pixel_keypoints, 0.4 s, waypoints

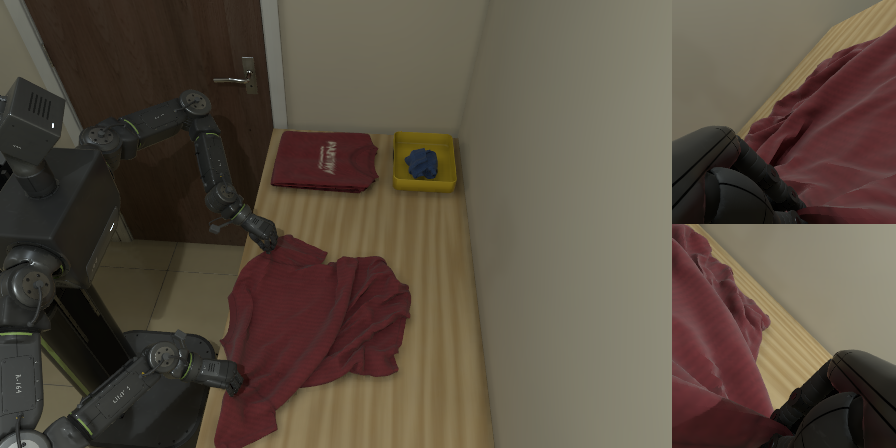R -240 373 1231, 25 63 73, 97 -16 -20, 0, tips 12 30 105, 18 41 105, 3 41 106, -11 39 103, -23 40 92. L -194 74 1489, 23 71 67, -89 -13 44, 0, tips 12 -28 106, 18 -40 105, 3 -39 106, -10 -38 103, -23 -40 92. Base. Camera 1265, 1 -65 -76

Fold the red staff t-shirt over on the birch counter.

R380683454406717455413714453t507543471i495475485m502486492r500500500l500500500 L418460475436506473442506472t508452469i497523486m502513492r500499500l500499500 B500500500
